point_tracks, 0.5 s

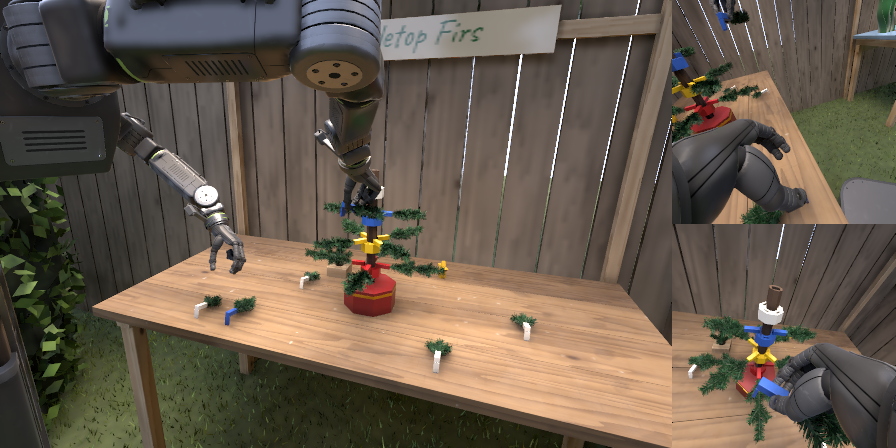R 36 -42 826, -30 82 49, 77 -10 63, 7, tips 13 30 104, 21 50 105, 5 50 105, -9 36 47, -18 35 43. L -293 114 955, -15 97 -19, -97 -10 24, 45, tips 13 -10 104, 20 -68 105, 5 -68 105, -8 -34 56, -18 -33 50. Base. Camera 541, 0 -96 -29
0: (369.4, 156.1, 0.767)
1: (346.4, 204.9, 0.817)
2: (355.3, 204.1, 0.835)
3: (0.013, 0.030, 0.104)
4: (0.021, 0.050, 0.105)
5: (0.005, 0.050, 0.105)
6: (-0.009, 0.036, 0.047)
7: (-0.018, 0.035, 0.043)
10: (231.8, 222.2, 0.978)
11: (211.5, 265.3, 0.963)
12: (233.8, 268.6, 0.947)
13: (0.013, -0.010, 0.104)
14: (0.020, -0.068, 0.105)
15: (0.005, -0.068, 0.105)
16: (-0.008, -0.034, 0.056)
17: (-0.018, -0.033, 0.050)
base: (0.000, 0.000, 0.000)

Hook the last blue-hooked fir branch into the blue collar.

0: (368.9, 145.5, 0.799)
1: (355.4, 193.0, 0.864)
2: (363.4, 193.1, 0.869)
3: (0.015, 0.044, 0.099)
4: (0.019, 0.043, 0.103)
5: (0.005, 0.042, 0.101)
10: (243.8, 241.9, 1.029)
11: (223.9, 282.7, 1.015)
12: (244.1, 286.5, 0.994)
16: (-0.008, -0.034, 0.055)
